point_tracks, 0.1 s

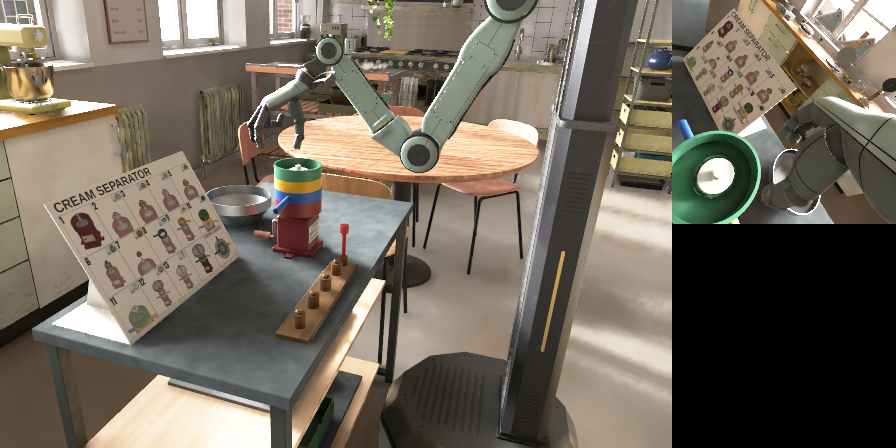R -149 -213 1361, -7 93 36, -98 1 -20, 77, tips 19 9 149, 31 104 150, 8 107 150, -13 48 80. Base. Camera 599, 3 -93 -38
0: (279.2, 94.5, 1.318)
1: (296.3, 141.8, 1.370)
2: (259.1, 140.8, 1.351)
3: (0.019, 0.009, 0.149)
4: (0.031, 0.104, 0.150)
5: (0.008, 0.107, 0.150)
6: (-0.013, 0.048, 0.080)
base: (0.000, 0.000, 0.000)

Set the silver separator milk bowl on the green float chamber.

0: (267.6, 101.5, 1.357)
1: (281.3, 147.0, 1.408)
2: (252.0, 146.4, 1.393)
3: (0.019, 0.020, 0.149)
4: (0.031, 0.094, 0.150)
5: (0.008, 0.097, 0.150)
6: (-0.013, 0.049, 0.079)
